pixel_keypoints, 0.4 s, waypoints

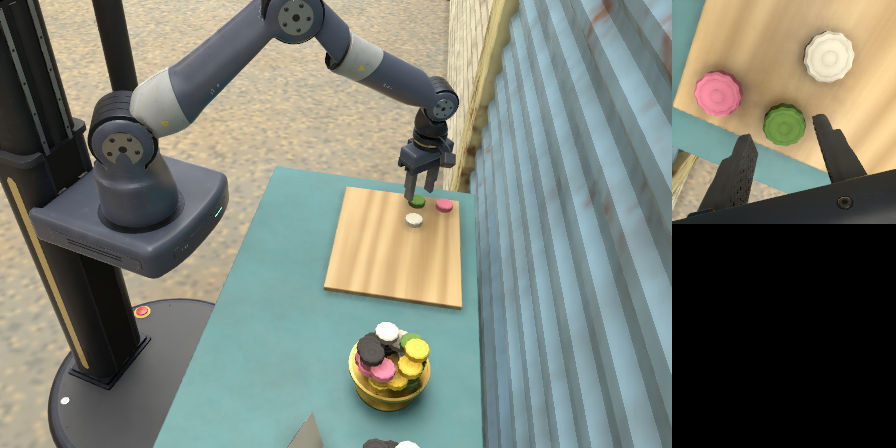R 183 -74 1231, -6 75 66, -82 35 -46, 48. Base. Camera 792, 5 -75 -65

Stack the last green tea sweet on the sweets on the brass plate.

R590383502593444502570459502 B500500500
